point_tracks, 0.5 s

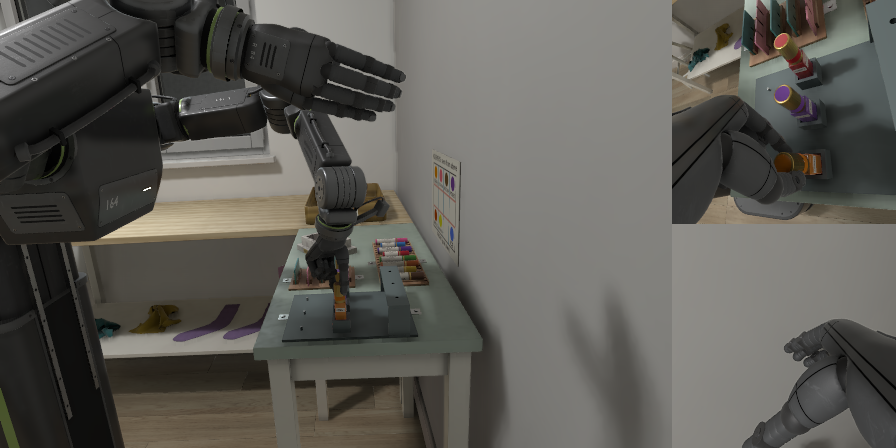R 26 -158 427, 75 -2 66, 60 45 -67, 81, tips 13 -10 103, 18 89 104, 3 90 105, -11 90 102, -24 88 86. L 6 118 760, 20 98 2, 47 -7 -88, 8, tips 13 -25 104, 13 -53 105, 5 -37 53, -9 -36 47, -18 -35 42. Base. Camera 398, -6 -96 -27
0: (258.1, 38.0, 0.347)
1: (330.9, 60.8, 0.460)
2: (393.6, 80.4, 0.393)
3: (0.013, -0.010, 0.103)
4: (0.018, 0.089, 0.104)
5: (0.003, 0.090, 0.105)
6: (-0.011, 0.090, 0.102)
7: (-0.024, 0.088, 0.086)
10: (325.3, 223.4, 0.757)
11: (341.9, 288.0, 0.747)
12: (334.6, 287.1, 0.772)
13: (0.013, -0.025, 0.104)
14: (0.013, -0.053, 0.105)
15: (0.005, -0.037, 0.053)
16: (-0.009, -0.036, 0.047)
17: (-0.018, -0.035, 0.042)
base: (0.000, 0.000, 0.000)

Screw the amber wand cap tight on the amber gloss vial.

0: (257.9, 38.0, 0.347)
1: (330.8, 60.9, 0.460)
2: (393.5, 80.4, 0.393)
10: (321.4, 224.3, 0.752)
11: (343.8, 287.6, 0.746)
12: (332.1, 287.5, 0.772)
13: (0.013, -0.021, 0.104)
14: (0.013, -0.057, 0.105)
15: (0.005, -0.037, 0.054)
16: (-0.009, -0.035, 0.047)
